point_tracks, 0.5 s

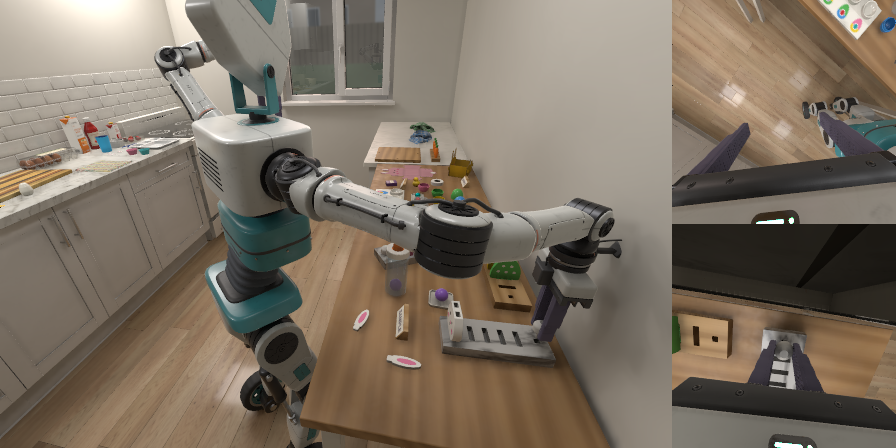R 433 218 659, 4 87 48, -20 48 -86, 29. L -247 -410 1195, 4 87 48, 57 38 -73, 128. Base. Camera 591, -4 -88 -48
0: (558.6, 282.1, 0.601)
1: (536.9, 318.1, 0.680)
2: (545.5, 336.1, 0.638)
10: (265.5, 81.2, 1.137)
11: (278.6, 118.2, 1.141)
12: (262.4, 113.2, 1.249)
base: (0.000, 0.000, 0.000)

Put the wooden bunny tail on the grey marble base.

0: (555.6, 290.2, 0.611)
1: (536.8, 329.7, 0.678)
2: (540.2, 337.1, 0.661)
10: (265.5, 81.2, 1.137)
11: (278.5, 118.2, 1.141)
12: (262.3, 113.2, 1.249)
